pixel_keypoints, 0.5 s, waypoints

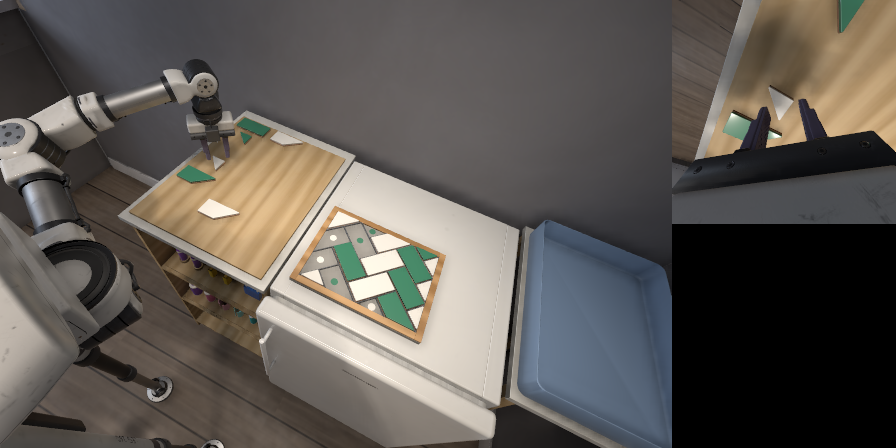R -339 -202 896, -13 59 80, 94 -19 29, 40. Base. Camera 1537, 13 -59 -80

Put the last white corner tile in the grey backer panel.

R375350520
